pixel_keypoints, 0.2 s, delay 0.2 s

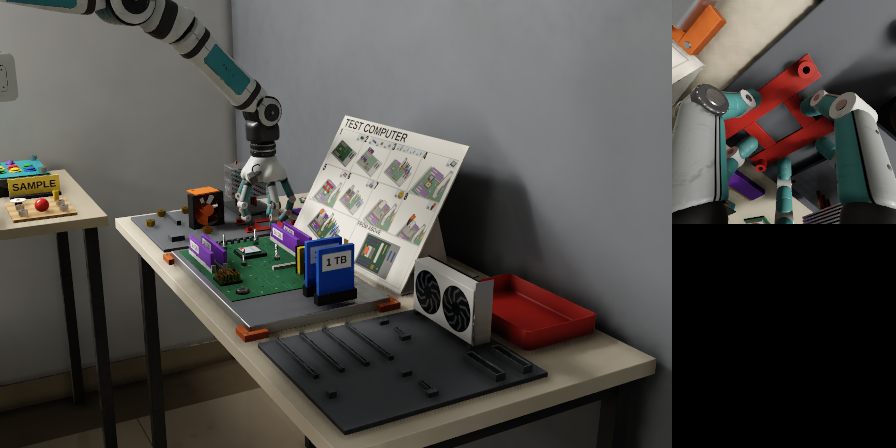R -168 -17 1873, 0 96 29, -45 -26 86, 79, tips 0 -51 147, 38 -12 147, 27 38 147, -27 37 147, -38 -12 147. Base. Camera 555, 0 -96 -29

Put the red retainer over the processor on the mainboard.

R427415500435495504422482496t500511498i495501497m494492497r505492498l505501497
